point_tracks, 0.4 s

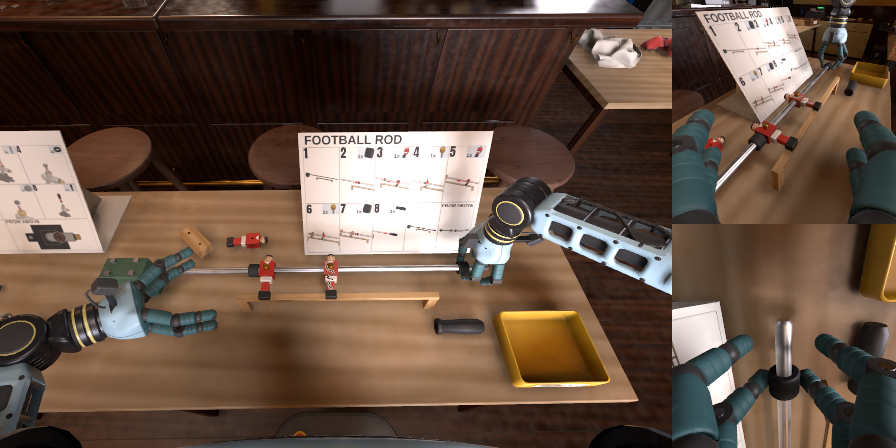R 300 94 683, -1 58 81, 2 81 -58, 50, tips 19 -33 131, 19 33 131, -19 20 134, -19 -20 134. L -240 111 532, 83 -24 51, 51 70 -50, 112, tips 19 66 131, 19 -66 131, -19 -66 131, -19 66 131. Base. Head 0 54. Camera 691, 0 -58 -81
0: (494.0, 235.9, 0.585)
1: (466.7, 251.7, 0.703)
2: (475.3, 280.2, 0.662)
3: (0.019, -0.033, 0.131)
4: (0.019, 0.033, 0.131)
5: (-0.019, 0.020, 0.134)
6: (-0.019, -0.020, 0.134)
10: (112.5, 315.0, 0.471)
11: (207.5, 320.1, 0.499)
12: (185.2, 258.4, 0.565)
13: (0.019, 0.066, 0.131)
14: (0.019, -0.066, 0.131)
15: (-0.019, -0.066, 0.131)
16: (-0.019, 0.066, 0.131)
base: (0.000, 0.000, 0.000)
head: (-0.001, 0.951)

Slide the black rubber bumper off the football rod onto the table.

0: (533.3, 237.1, 0.590)
1: (499.7, 252.6, 0.708)
2: (510.3, 280.9, 0.667)
5: (-0.019, 0.009, 0.131)
6: (-0.019, -0.008, 0.131)
10: (112.8, 315.0, 0.471)
11: (207.7, 320.1, 0.499)
12: (185.4, 258.4, 0.564)
head: (0.000, 0.949)
